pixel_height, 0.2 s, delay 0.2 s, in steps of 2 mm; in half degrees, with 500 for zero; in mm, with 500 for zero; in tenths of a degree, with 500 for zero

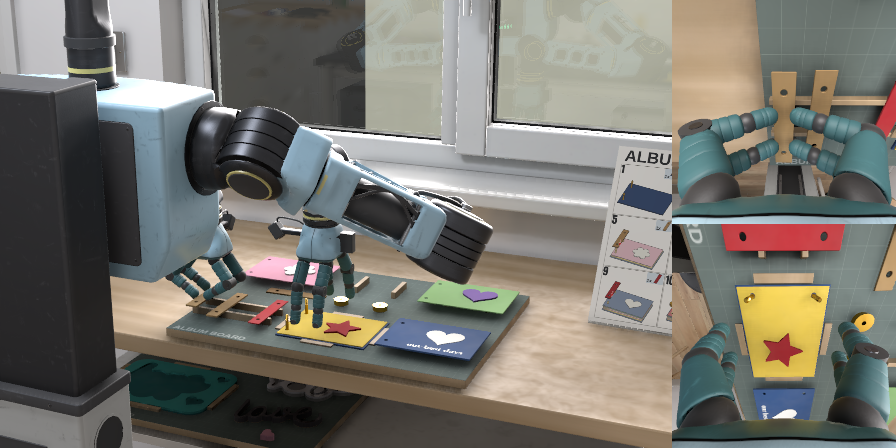R -26 654 1650, 0 100 1, 40 -1 92, 112, tips 19 -64 131, 19 65 131, -19 65 131, -19 -64 131. L -220 679 1735, 0 100 0, 91 0 -41, 9, tips 19 13 109, 19 -13 109, -19 -13 109, -19 13 109. Base. Camera 1513, 0 30 95, 100 1 0

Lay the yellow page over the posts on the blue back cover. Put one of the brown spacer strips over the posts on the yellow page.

R323255453500500500500t500500500i500500500m500500500r500500500 L240286433500500500491t500497498i500504497m500504497r500496497 B500500500
